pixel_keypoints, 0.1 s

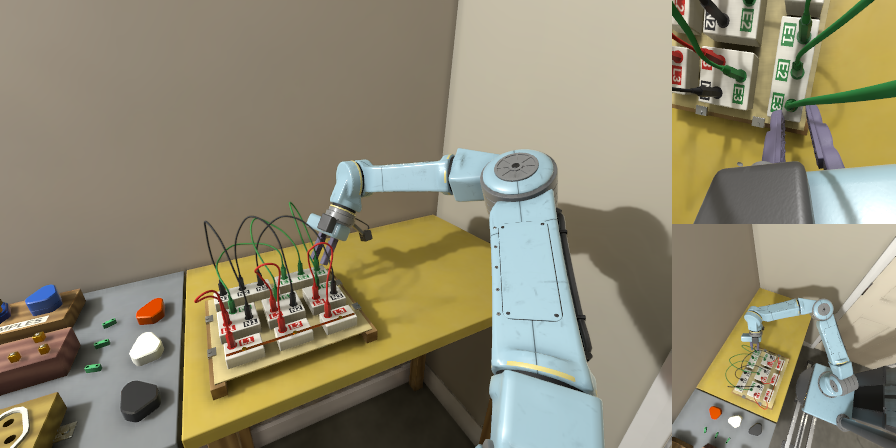R -28 78 696, -37 93 -1, -69 -27 67, 23. Camera 426, -4 -91 -41

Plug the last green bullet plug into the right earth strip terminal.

R511453497505535486482519520
